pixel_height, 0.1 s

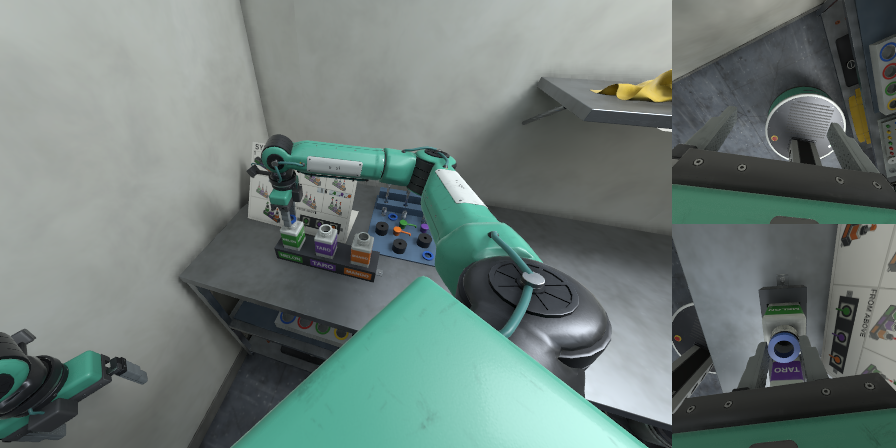R -139 463 500, -1 100 0, 16 0 99, 36. L -422 514 64, 0 100 0, 77 0 64, 110. Base. Head -40 44. Camera 633, 0 70 72, 100 0 0

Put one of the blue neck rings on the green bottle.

R289218166500500500494 L101401119500500500500 B500500500
